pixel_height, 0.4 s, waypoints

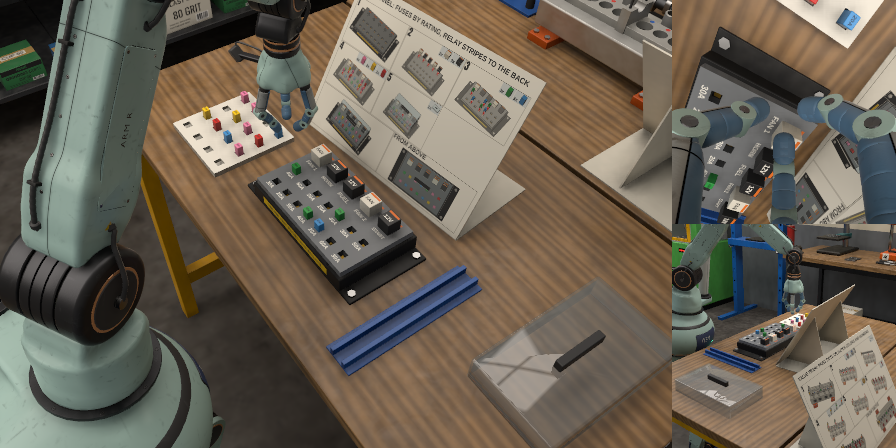R -89 739 886, -1 100 0, 82 0 58, 25, tips 0 -21 146, 18 10 147, -18 10 147. Base. Camera 861, 0 76 66, 100 0 0

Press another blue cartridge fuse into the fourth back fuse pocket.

R277112076501500499501t500501500i500500500m500500500
